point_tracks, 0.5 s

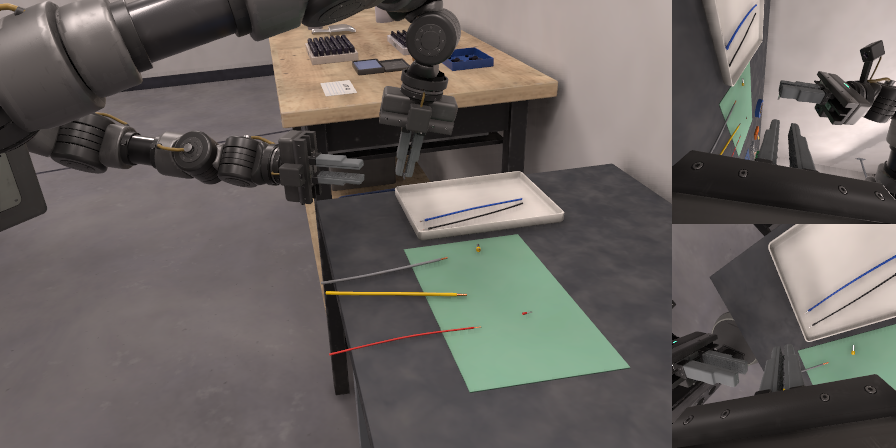R 111 -91 969, -14 86 48, 99 16 1, 4. L 30 -83 960, 92 11 -38, -8 -88 -46, 14. Camera 494, -8 -88 -46
0: (419.9, 94.2, 0.911)
1: (396.5, 165.3, 0.969)
2: (411.5, 167.8, 0.969)
10: (286.7, 165.0, 1.005)
11: (353.2, 160.5, 0.952)
12: (354.7, 180.3, 0.968)

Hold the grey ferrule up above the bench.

0: (383.6, 85.1, 0.926)
1: (361.8, 154.3, 0.987)
2: (373.1, 158.0, 0.982)
10: (286.6, 164.8, 1.004)
11: (353.2, 160.3, 0.951)
12: (354.7, 180.1, 0.967)
